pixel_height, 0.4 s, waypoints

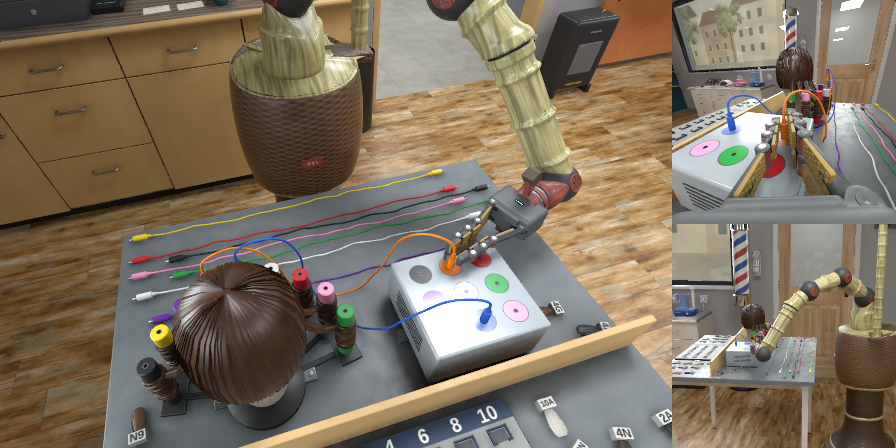R 201 544 429, -81 4 -59, -59 0 81, 12. Base. Camera 674, -2 74 68, 100 2 0

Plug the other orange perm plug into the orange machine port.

R459251130500500499511 B500500500
